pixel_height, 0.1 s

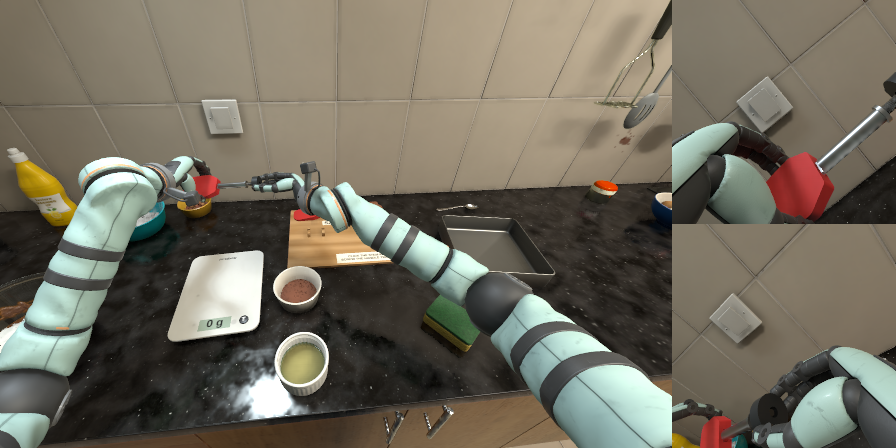R -158 294 496, -100 7 5, 6 17 98, 25, tips 14 21 105, 20 60 107, 4 57 106. L -284 303 501, 12 85 52, 9 51 -85, 46, tips 8 -11 104, 18 -69 105, 3 -70 105. Base. Head -6 33. Camera 498, 1 63 78, 100 -1 0

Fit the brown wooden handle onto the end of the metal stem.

R257184203500500500485t500513497i499495499m500492497 L203185196500500500485t504470493i499517498m500513497 B500500500 E500500
